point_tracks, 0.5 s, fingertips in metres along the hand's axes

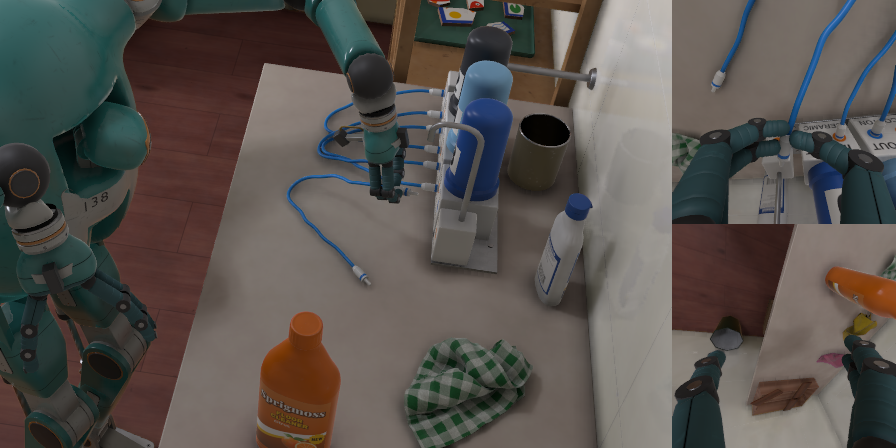R -301 145 1255, 23 85 47, 96 -29 6, 126, tips 0 -75 146, 12 74 147, -12 74 147. L 99 -54 1753, 20 75 63, 31 -66 69, 3, tips 0 14 130, 12 -3 131, -12 -10 132. Camera 1309, 9 -69 -71
0: (52.7, 260.0, 1.199)
1: (29.9, 360.0, 1.251)
2: (145.9, 324.4, 1.259)
3 thumb: (0.000, -0.075, 0.146)
4 index: (0.012, 0.074, 0.147)
5 middle: (-0.012, 0.074, 0.147)
10: (381.4, 134.6, 1.677)
11: (395.1, 187.0, 1.761)
12: (391.3, 195.7, 1.745)
13 thumb: (0.000, 0.014, 0.130)
14 index: (0.012, -0.003, 0.131)
15 middle: (-0.012, -0.010, 0.132)

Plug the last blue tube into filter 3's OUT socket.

0: (53.0, 260.0, 1.199)
1: (30.1, 360.0, 1.251)
2: (146.1, 324.5, 1.260)
10: (403.1, 148.8, 1.733)
11: (401.1, 195.7, 1.826)
12: (401.3, 203.6, 1.812)
13 thumb: (0.000, 0.003, 0.124)
14 index: (0.012, 0.004, 0.127)
15 middle: (-0.012, -0.001, 0.126)
